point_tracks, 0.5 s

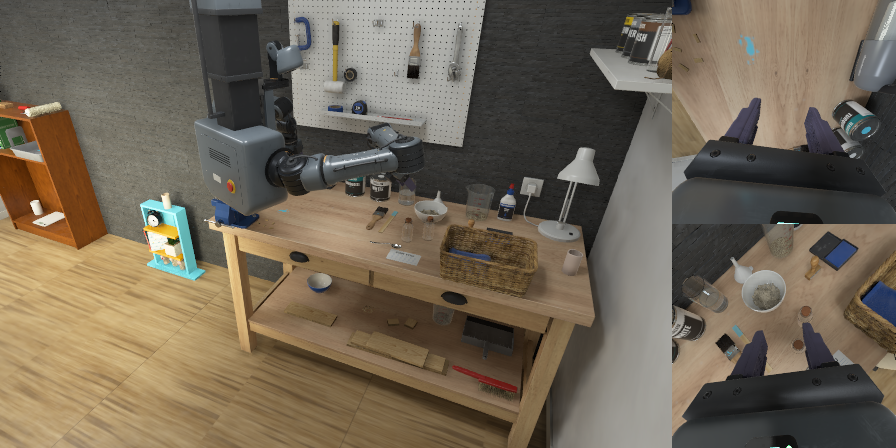R 289 -159 1648, 57 49 66, 49 43 -75, 50. L -185 -267 1895, 14 78 60, 58 -56 59, 62. Base. Camera 1812, 0 -87 -50
0: (392.4, 166.4, 1.569)
1: (401.3, 180.6, 1.674)
2: (412.2, 186.9, 1.621)
10: (289.9, 142.1, 1.822)
11: (300.8, 161.3, 1.919)
12: (289.5, 169.7, 1.871)
base: (0.000, 0.000, 0.000)

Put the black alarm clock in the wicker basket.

0: (392.0, 166.5, 1.569)
1: (400.9, 180.7, 1.675)
2: (411.8, 187.0, 1.622)
10: (289.6, 142.1, 1.823)
11: (300.5, 161.3, 1.919)
12: (289.2, 169.7, 1.871)
base: (-0.049, 0.121, 0.044)
